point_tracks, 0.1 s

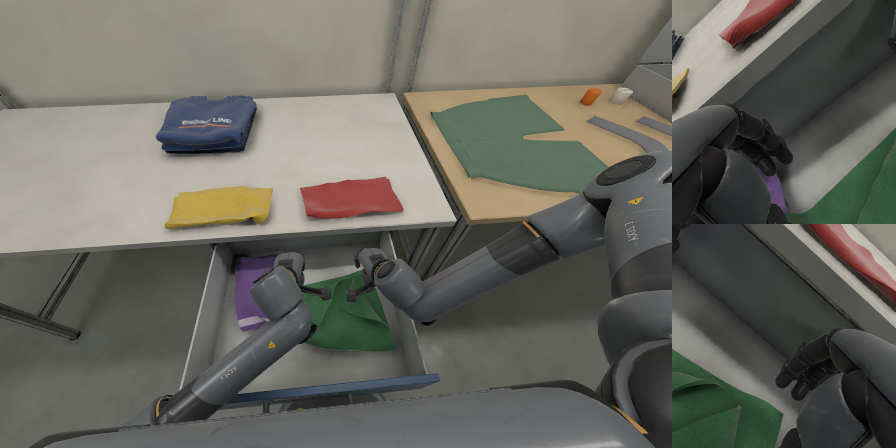R 79 143 699, -2 58 81, -18 -80 57, 57, tips 17 10 123, 27 84 124, 6 84 125, -16 84 121. L -99 148 662, -1 59 81, 8 80 -59, 57, tips 17 -10 124, 27 -83 125, 6 -84 125, -16 -84 121. Base. Head -5 52. Camera 1365, 0 -61 -79
0: (369.2, 253.6, 0.601)
1: (367.2, 287.6, 0.677)
2: (360.3, 262.0, 0.721)
3: (0.017, 0.010, 0.123)
4: (0.027, 0.084, 0.124)
5: (0.006, 0.084, 0.125)
6: (-0.016, 0.084, 0.121)
10: (291.1, 257.4, 0.566)
11: (297.2, 293.4, 0.640)
12: (297.3, 266.1, 0.685)
13: (0.017, -0.010, 0.124)
14: (0.027, -0.083, 0.125)
15: (0.006, -0.084, 0.125)
16: (-0.016, -0.084, 0.121)
base: (0.000, 0.000, 0.000)
head: (-0.086, 0.908)

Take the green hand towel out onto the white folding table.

0: (369.2, 253.7, 0.602)
1: (367.2, 287.6, 0.677)
2: (360.3, 262.1, 0.721)
3: (0.017, 0.009, 0.123)
10: (291.4, 257.4, 0.570)
11: (297.4, 293.3, 0.644)
12: (297.6, 265.9, 0.689)
